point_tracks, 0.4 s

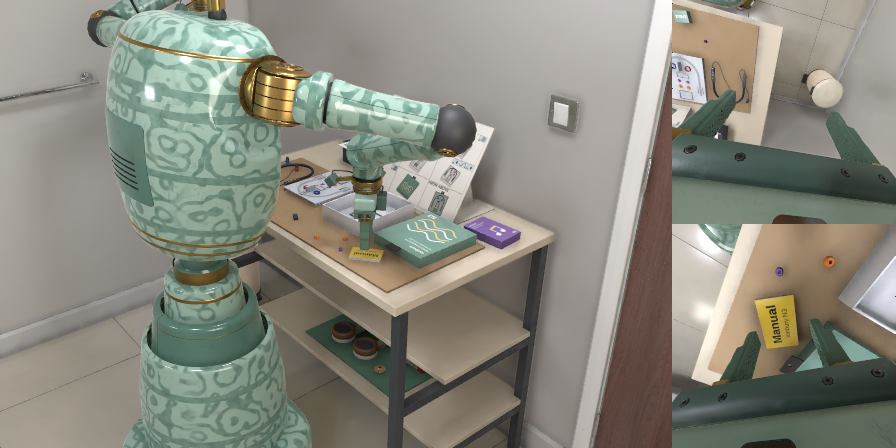R 70 31 1682, 1 89 45, 14 -45 88, 61. L -353 -475 2028, 1 89 45, -62 -35 70, 110. Base. Camera 844, -1 -89 -45
0: (365.8, 188.9, 1.628)
1: (363.6, 244.6, 1.647)
2: (367.2, 228.3, 1.718)
10: (204.1, 8.3, 1.974)
11: (196.8, 48.3, 2.074)
12: (220.0, 56.9, 1.982)
base: (0.000, 0.000, 0.000)

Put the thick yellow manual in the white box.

0: (366.0, 194.6, 1.628)
1: (362.2, 250.2, 1.647)
2: (368.8, 233.9, 1.717)
10: (204.2, 8.3, 1.974)
11: (196.9, 48.2, 2.074)
12: (220.0, 56.9, 1.983)
